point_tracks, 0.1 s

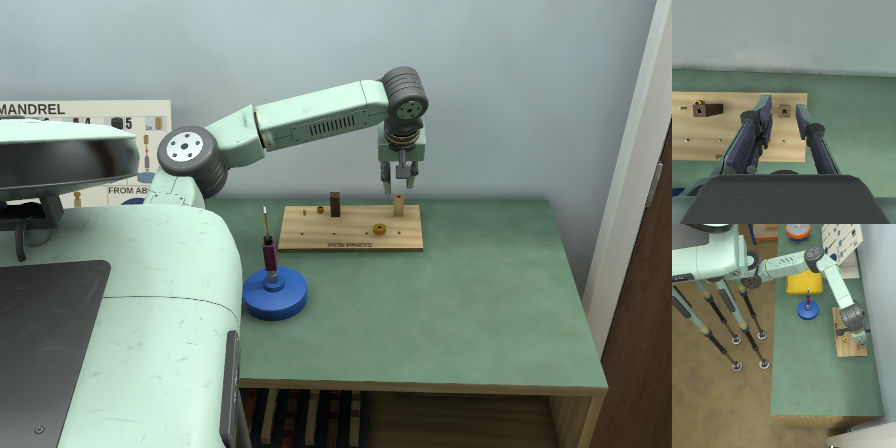R 123 -87 1315, 5 51 86, 100 -1 -5, 31. Base. Camera 830, -4 -79 -61
0: (400.1, 140.9, 1.212)
1: (384.7, 178.9, 1.316)
2: (410.9, 178.6, 1.314)
base: (0.000, 0.000, 0.000)

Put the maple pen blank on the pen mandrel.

0: (399.9, 143.4, 1.216)
1: (384.8, 181.1, 1.320)
2: (411.0, 180.7, 1.317)
